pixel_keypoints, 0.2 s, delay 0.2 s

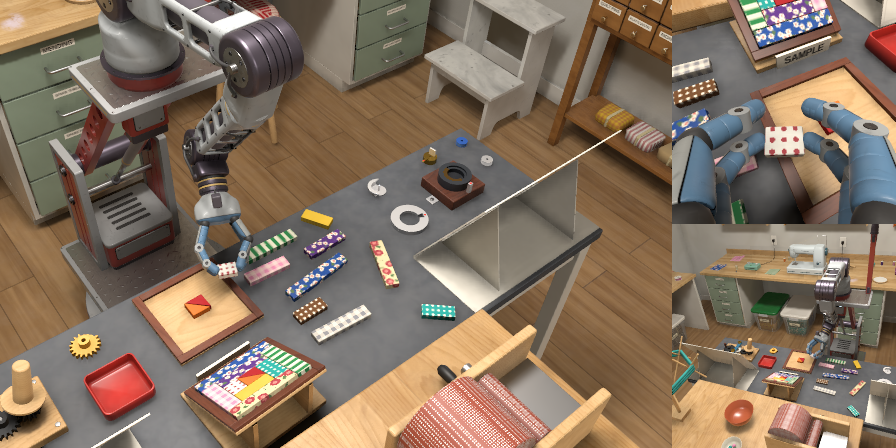R -221 85 1473, 19 98 -11, -96 16 -21, 32, tips 18 -24 146, 18 24 147, -18 25 147, -18 -26 147. Base. Camera 1200, 5 -70 -72

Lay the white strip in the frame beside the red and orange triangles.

R378493485386582479357579487t500500500i500500500m500489497r500512497 B500500500
